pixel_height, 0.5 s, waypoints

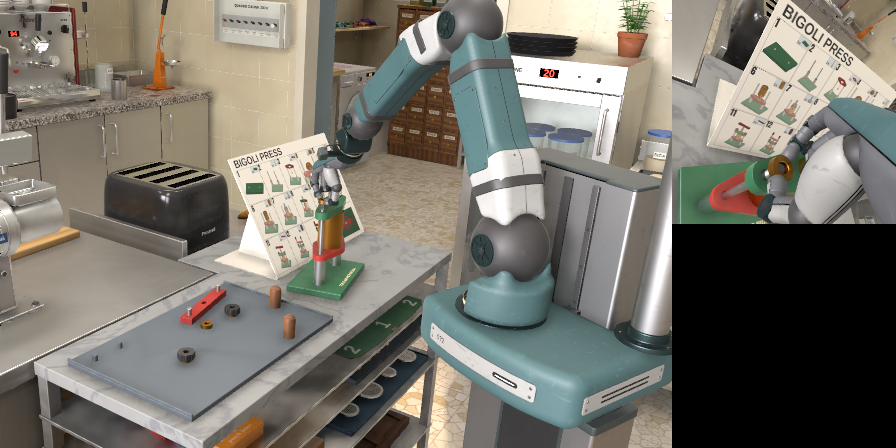R 1 464 1459, 0 100 0, -48 0 88, 9, tips 18 30 106, 18 63 108, 6 44 63. Base. Camera 670, 2 33 94, 100 -6 0

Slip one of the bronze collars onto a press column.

R323207198500500500491t500504498i501495498m500500500 B500500500
